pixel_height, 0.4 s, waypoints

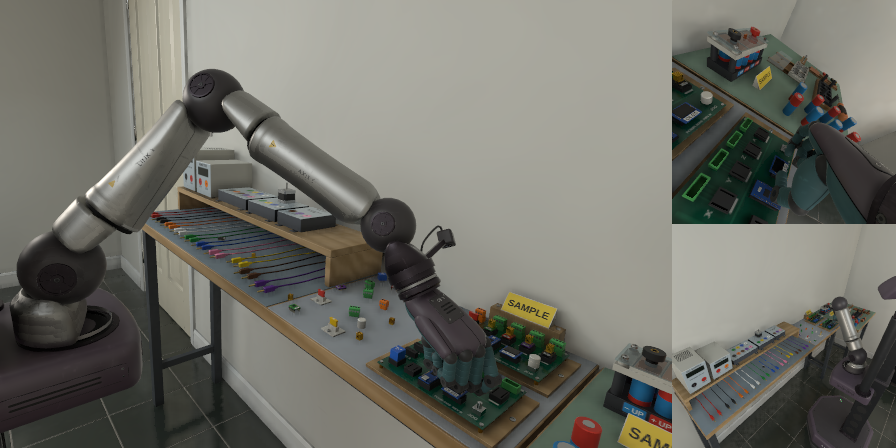R 183 339 485, 8 99 7, 65 -1 -76, 12, tips 17 28 107, 17 67 108, 7 43 74, -10 40 65, -22 39 60. Base. Camera 375, 1 24 97, 100 -6 0

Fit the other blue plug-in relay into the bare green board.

R456374052500500500501t500500500i500500500m500500500r500500501l500500500 B500500500
